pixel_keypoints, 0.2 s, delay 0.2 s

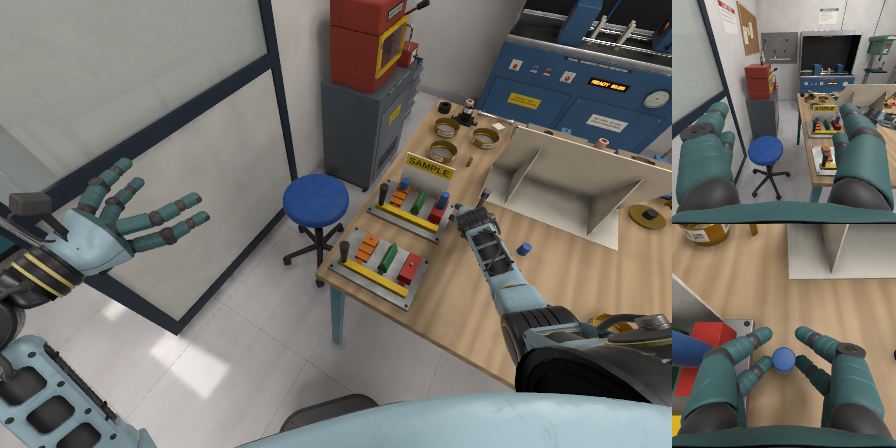R 412 -20 873, 37 -9 92, 86 42 -30, 23, tips 19 -20 131, 19 19 131, -19 20 131, -19 -21 131. L -249 -45 401, 48 -67 57, 88 41 -26, 112, tips 19 66 131, 19 -66 131, -19 -66 131, -19 66 131. Base. Camera 749, 0 -59 -81

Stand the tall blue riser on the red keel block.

R635491494627485493637490497t500505498i500492497m500491497r500509498 L241542500359478501294426501 B500500500
